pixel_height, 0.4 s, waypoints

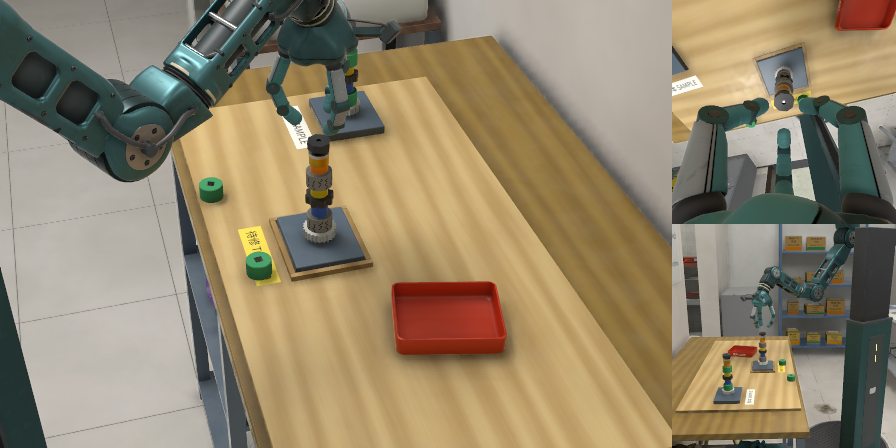R -23 729 1161, 0 100 0, -50 0 -87, 42, tips 0 -29 152, 25 15 152, -25 15 152. Base. Camera 962, 0 62 79, 100 0 0

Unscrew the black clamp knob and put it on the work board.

R318138193501505500499t500499500i500500500m500500500 B500500500
